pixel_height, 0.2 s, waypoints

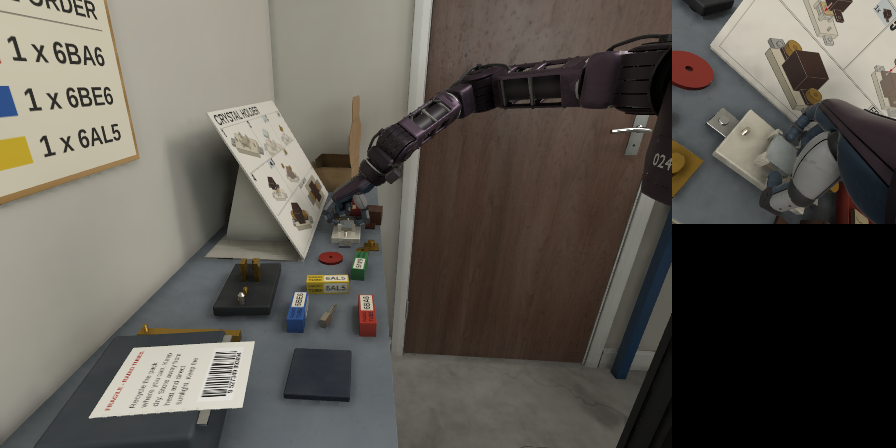R 22 292 718, 0 100 0, -100 0 8, 24, tips 14 14 91, 14 63 92, 6 37 55, -8 35 49, -18 35 44. Base. Camera 310, 0 37 93, 100 0 0

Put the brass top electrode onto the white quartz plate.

R346225018500500500503t499497500i499503500m500500504r500498503l501498503 B500500500
